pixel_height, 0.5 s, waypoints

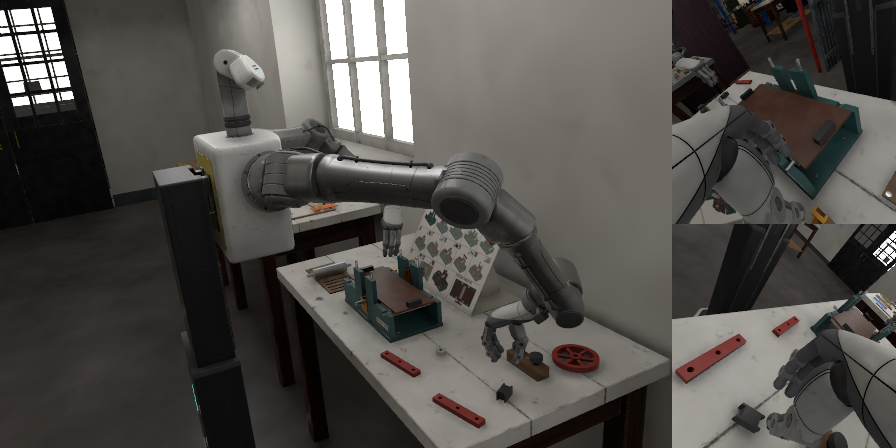R 309 690 1042, 0 100 0, -77 0 64, 27, tips 15 29 134, 25 72 135, 6 72 135, -11 72 131. L 105 653 1696, -15 99 0, 2 1 100, 55, tips 13 -15 134, 25 -86 135, 6 -86 135, -11 -87 131. Base. Camera 794, -3 31 95, 99 11 0

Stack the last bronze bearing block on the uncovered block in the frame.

R504356104500500500501t500500500i500501500m499500499 L392262072499445507499t500500500i500500500m500500500r500500500 B500500500
